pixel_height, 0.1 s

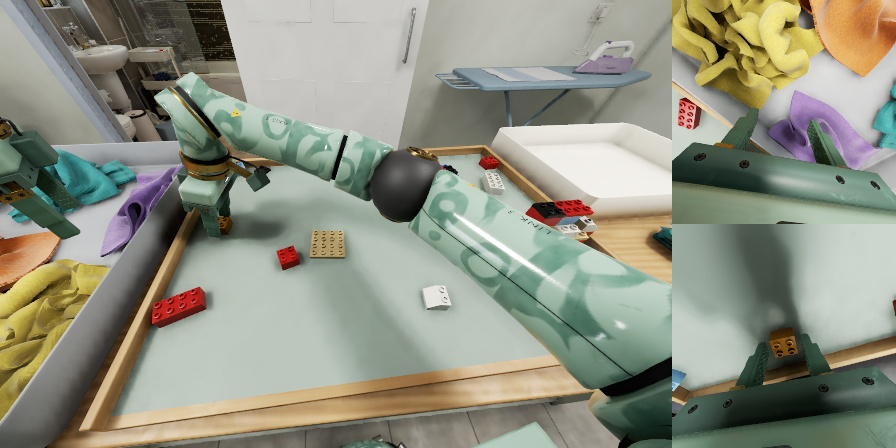R -231 316 312, -23 97 0, -1 0 -100, 46. L -410 235 246, 0 100 0, -62 0 78, 69. Base. Head -14 46. Camera 351, 0 72 69, 100 0 0

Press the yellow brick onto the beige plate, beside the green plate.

R219221032500500501460 L065214116 B500500500
